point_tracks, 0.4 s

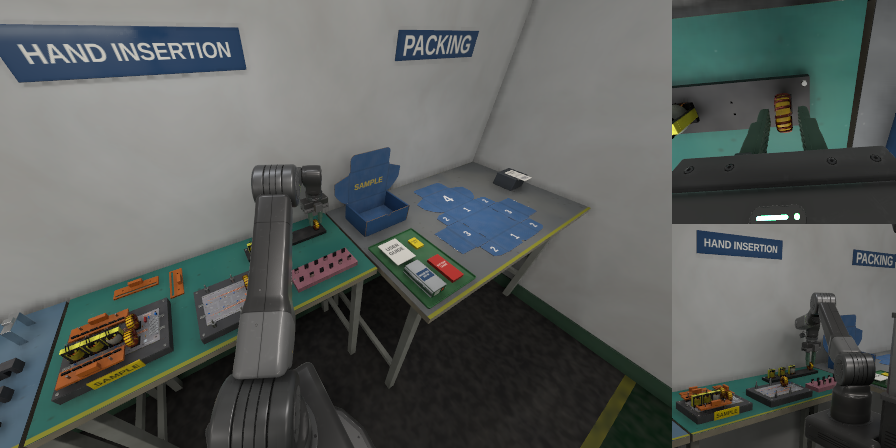R -90 -12 1052, 0 78 62, 86 -32 41, 32. Base. Camera 701, 0 -78 -62
0: (313.1, 197.3, 0.977)
1: (309.3, 222.2, 1.041)
2: (319.7, 218.6, 1.062)
base: (0.000, 0.000, 0.000)

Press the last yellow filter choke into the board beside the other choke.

0: (313.4, 200.3, 0.986)
1: (309.7, 224.8, 1.050)
2: (319.9, 221.1, 1.071)
